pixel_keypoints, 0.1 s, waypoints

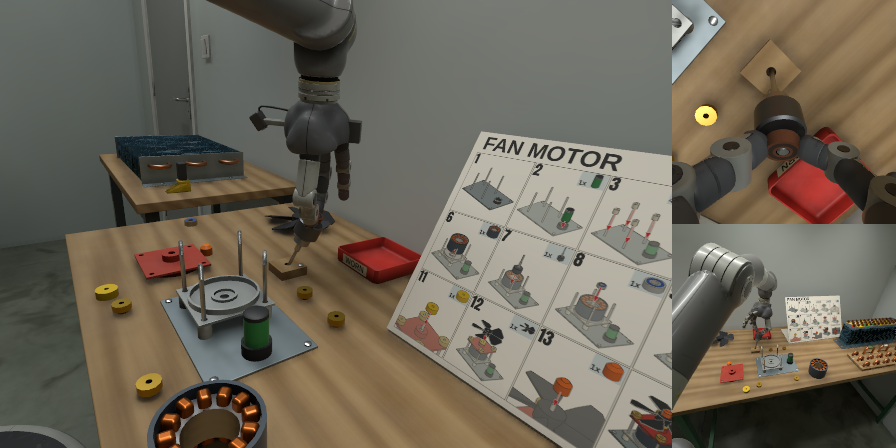R -35 -24 633, -6 88 47, 22 -45 87, 19, tips 0 -23 175, 30 95 176, 0 19 177, -30 95 176. Camera 1111, 5 -94 -33

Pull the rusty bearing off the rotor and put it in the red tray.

R483365532476479515480472497t500537480i500499500m500446462r500499500
